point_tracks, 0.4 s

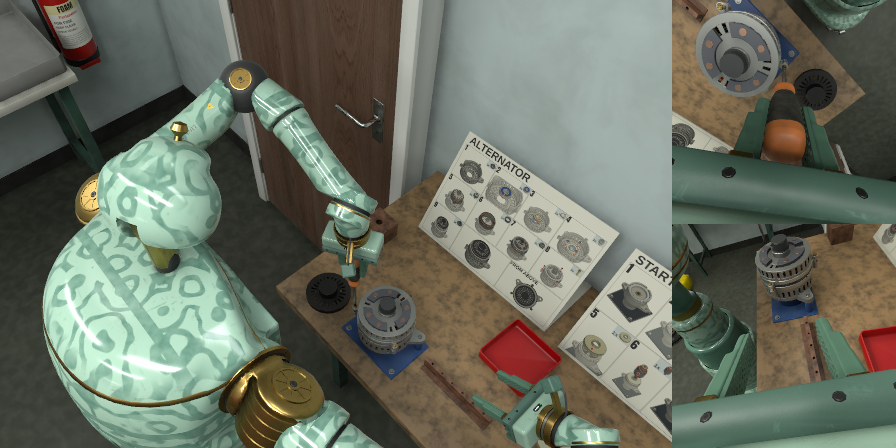R 290 308 1087, -57 -22 79, 75 -54 39, 60. L 37 91 1197, 5 58 82, -94 -24 23, 29. Base. Camera 1283, -3 -60 -80
0: (545.8, 419.9, 0.993)
1: (476.7, 402.3, 1.072)
2: (504.3, 374.6, 1.103)
10: (351.8, 234.5, 1.100)
11: (341.9, 264.1, 1.203)
12: (364.5, 270.3, 1.192)
base: (0.000, 0.000, 0.000)

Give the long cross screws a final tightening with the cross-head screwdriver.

0: (546.0, 419.8, 0.993)
1: (476.9, 402.2, 1.072)
2: (504.5, 374.6, 1.103)
10: (352.0, 235.3, 1.101)
11: (349.6, 265.9, 1.203)
12: (357.7, 270.4, 1.195)
